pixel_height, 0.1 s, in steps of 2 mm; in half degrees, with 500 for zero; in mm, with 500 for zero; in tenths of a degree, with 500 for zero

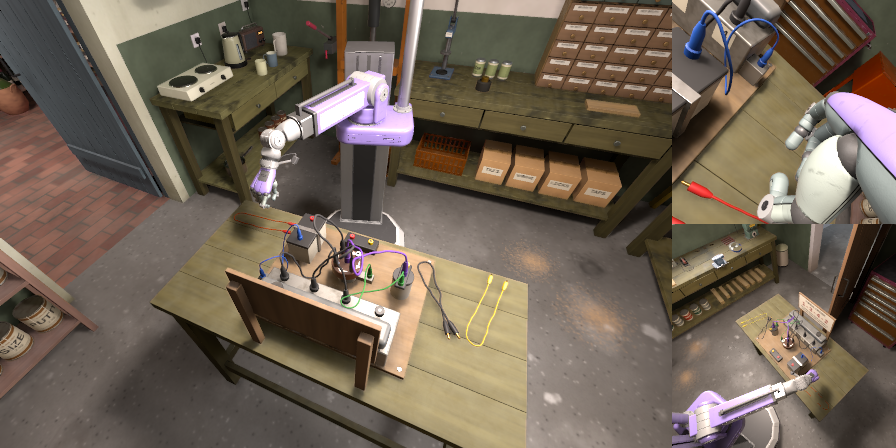R -256 763 836, 0 100 0, -36 0 -93, 11, tips 17 26 104, 17 69 106, 7 36 86, -8 32 78, -18 32 71. Base. Camera 1762, -2 72 69, 100 2 0

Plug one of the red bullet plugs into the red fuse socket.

R270204499500500500499t500500500i500500500m500500500r500500500l500500500 B489536500
